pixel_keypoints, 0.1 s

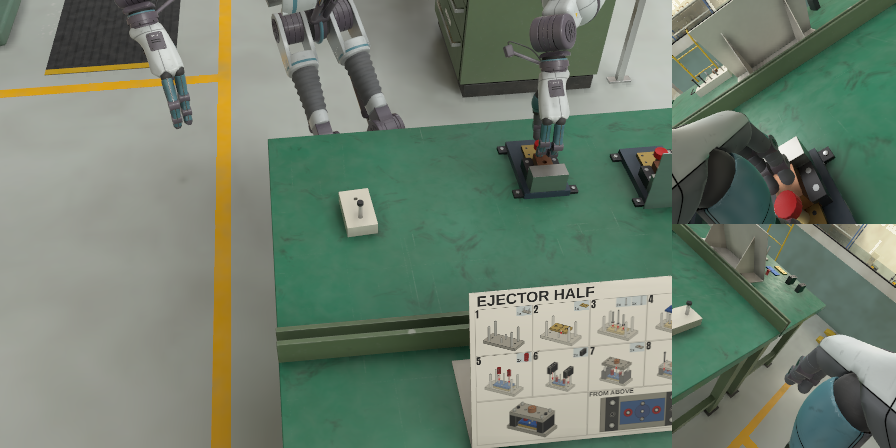R -352 -272 1746, 2 69 72, 39 66 -65, 119, tips 21 -14 152, 30 130 154, 6 130 155. L 487 -194 1887, 1 69 72, -11 -71 69, 38, tips 22 -29 153, 34 -87 154, 9 -87 154. Base. Camera 1326, -2 -69 -72

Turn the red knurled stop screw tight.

R330244500 L712317500697368498710386503t501500500i500499500m500500500 B500500500
